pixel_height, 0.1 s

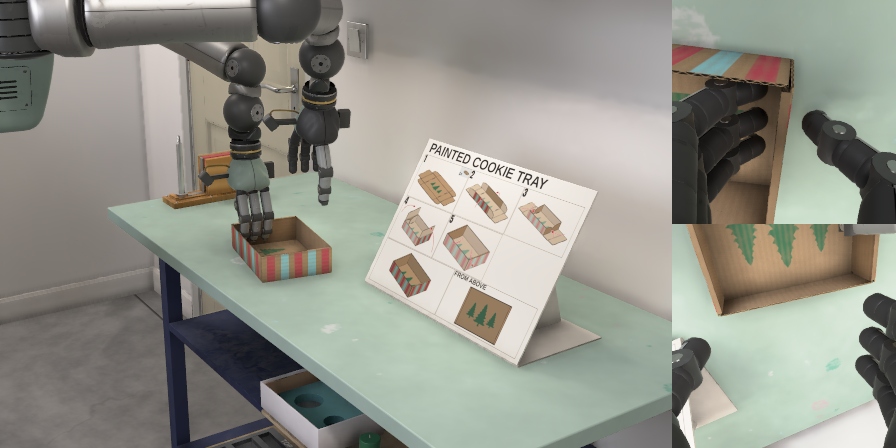R -41 466 1615, -7 98 21, -30 -22 93, 101, tips 0 -60 145, 23 58 146, 0 58 147, -23 58 147. L -168 598 1715, 2 100 -5, -40 5 91, 22, tips 0 21 144, 23 -19 146, 0 -19 146, -23 -20 146. Base. Camera 628, 0 32 95, 100 0 0

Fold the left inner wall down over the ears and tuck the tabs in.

R310177178500500500501t500500500i500500500m500500500r500500500 L248206079500500500505t500502500i500497500m500496500r500497500 B500500500
